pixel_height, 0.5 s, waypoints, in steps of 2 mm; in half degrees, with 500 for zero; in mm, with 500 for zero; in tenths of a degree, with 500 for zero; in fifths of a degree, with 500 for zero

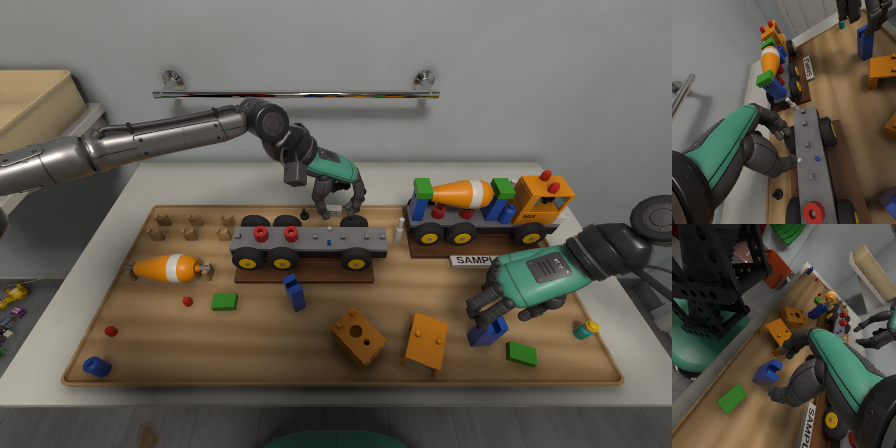R 256 445 185, 1 100 -1, -100 1 -8, 54, tips 15 12 124, 24 81 125, 6 81 126, -10 40 66, -21 39 59. L 4 419 382, 1 100 -6, -95 -1 -33, 31, tips 15 -23 125, 24 -70 125, 6 -70 126, -10 -40 66, -21 -39 60. Base. Head 0 43. Camera 1292, 0 77 64, 100 0 0

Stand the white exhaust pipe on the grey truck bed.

R502316423500500500501t500500500i500500500m500500500r500500500l500500500 L364208436499424498500t500500500i500500500m500500500r500500500l500500500 B500500500 E500500
